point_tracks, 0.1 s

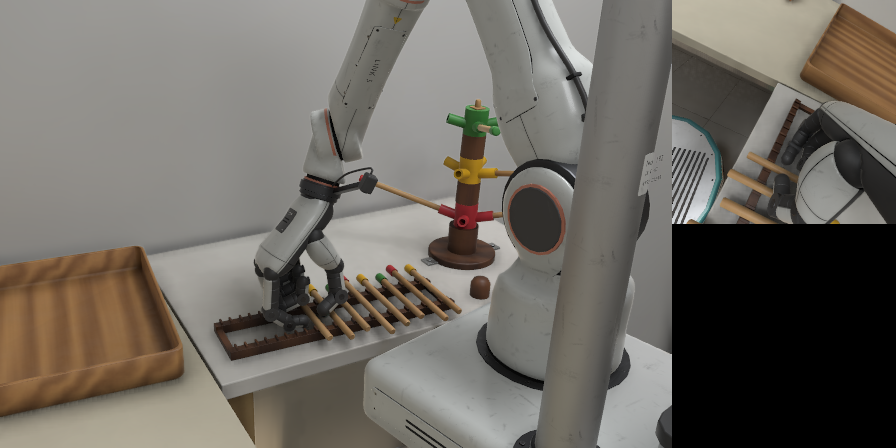R -33 152 1148, 30 90 32, -88 39 -27, 5, tips 24 48 155, 25 86 157, 9 62 105, -14 57 94, -30 56 84. Base. Camera 617, 2 -92 -40
0: (289.8, 252.2, 1.110)
1: (321.1, 317.0, 1.152)
2: (307.0, 323.7, 1.145)
3: (0.024, 0.048, 0.155)
4: (0.025, 0.086, 0.157)
5: (0.009, 0.062, 0.105)
6: (-0.014, 0.057, 0.094)
7: (-0.030, 0.056, 0.084)
base: (0.000, 0.000, 0.000)

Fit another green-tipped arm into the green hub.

0: (289.9, 253.6, 1.111)
1: (321.0, 318.3, 1.153)
2: (306.9, 325.0, 1.147)
3: (0.023, 0.047, 0.155)
4: (0.026, 0.086, 0.157)
6: (-0.014, 0.057, 0.093)
